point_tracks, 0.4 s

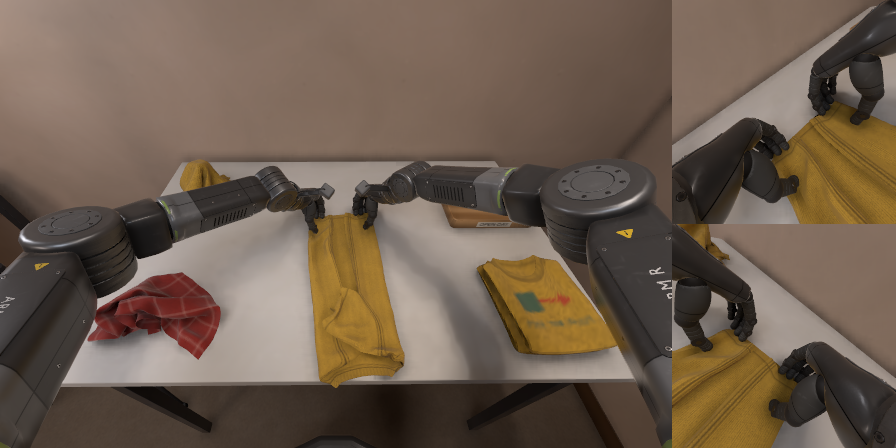R 71 -16 779, -19 73 66, -33 -68 65, 40, tips 15 19 124, 21 74 125, 4 74 125, -13 75 121, -27 77 109. L -50 -6 769, 20 70 68, -18 71 -68, 39, tips 15 -20 124, 21 -74 125, 4 -74 125, -13 -75 122, -27 -76 109. Base. Head 0 42. Camera 1349, 0 -69 -72
0: (373.5, 181.0, 0.700)
1: (365.4, 224.7, 0.759)
2: (356.8, 210.1, 0.798)
3: (0.015, 0.019, 0.124)
4: (0.021, 0.074, 0.125)
5: (0.004, 0.074, 0.125)
6: (-0.013, 0.075, 0.121)
7: (-0.027, 0.077, 0.109)
10: (304.2, 185.3, 0.687)
11: (313.9, 228.7, 0.749)
12: (319.0, 213.1, 0.789)
13: (0.015, -0.020, 0.124)
14: (0.021, -0.074, 0.125)
15: (0.004, -0.074, 0.125)
16: (-0.013, -0.075, 0.122)
17: (-0.027, -0.076, 0.109)
base: (0.000, 0.000, 0.000)
head: (0.000, 0.732)

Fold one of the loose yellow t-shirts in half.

0: (373.5, 181.4, 0.701)
1: (364.7, 223.9, 0.763)
2: (357.5, 211.7, 0.796)
3: (0.015, 0.024, 0.124)
4: (0.021, 0.069, 0.125)
5: (0.004, 0.069, 0.125)
6: (-0.012, 0.070, 0.121)
7: (-0.027, 0.073, 0.109)
10: (304.2, 185.8, 0.688)
11: (314.3, 227.8, 0.753)
12: (318.5, 214.9, 0.787)
13: (0.015, -0.025, 0.124)
14: (0.021, -0.069, 0.125)
15: (0.004, -0.069, 0.125)
16: (-0.013, -0.070, 0.122)
17: (-0.027, -0.072, 0.109)
head: (-0.003, 0.731)
